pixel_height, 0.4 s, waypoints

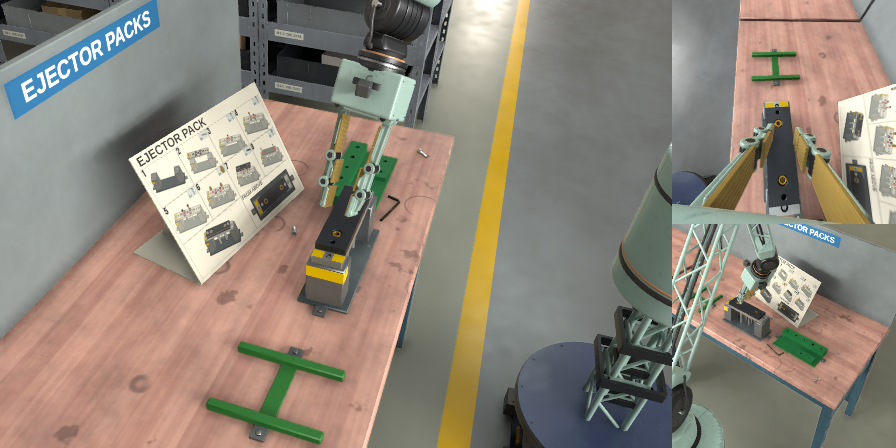R 49 643 876, -22 89 -40, -87 0 49, 40. Camera 821, 4 63 78, 100 -6 0

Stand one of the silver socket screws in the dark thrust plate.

R333190184498536501493
